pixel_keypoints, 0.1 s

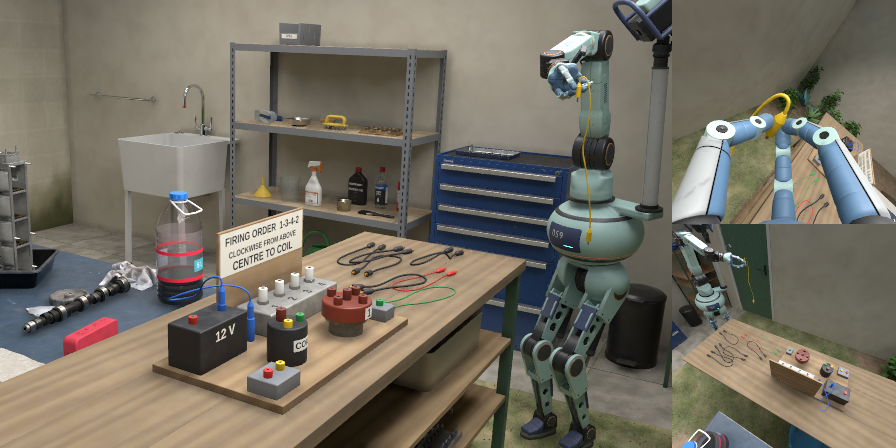R 650 -369 1980, -3 46 -89, -100 -2 2, 6, tips 0 -21 146, 5 2 146, -6 2 146. Base. Camera 1491, 3 -97 -24

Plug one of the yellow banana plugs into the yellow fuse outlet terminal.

R724279500741298500728297500t500513495i481490487m519490487 B490524478
